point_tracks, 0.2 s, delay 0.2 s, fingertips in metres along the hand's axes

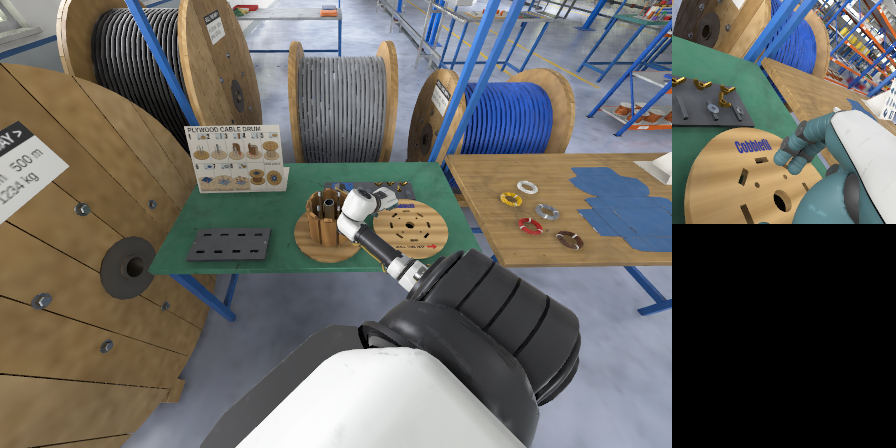R 168 -58 817, 23 42 88, 67 -72 16, 50, tips 15 15 124, 23 79 125, 6 80 125, -10 40 66, -22 39 59. Base. Head -41 51. Camera 1546, 0 -63 -78
0: (378.9, 189.2, 0.712)
1: (374.8, 214.0, 0.812)
2: (387.0, 200.5, 0.823)
3 thumb: (0.015, 0.015, 0.124)
4 index: (0.023, 0.079, 0.125)
5 middle: (0.006, 0.080, 0.125)
6 ring: (-0.010, 0.040, 0.066)
7 little: (-0.022, 0.039, 0.059)
base: (0.000, 0.000, 0.000)
head: (-0.714, 0.891)

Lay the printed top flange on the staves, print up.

0: (403.6, 194.9, 0.766)
1: (396.4, 217.8, 0.865)
2: (407.8, 204.6, 0.878)
3 thumb: (0.015, 0.013, 0.124)
4 index: (0.023, 0.080, 0.125)
5 middle: (0.006, 0.081, 0.125)
7 little: (-0.021, 0.039, 0.059)
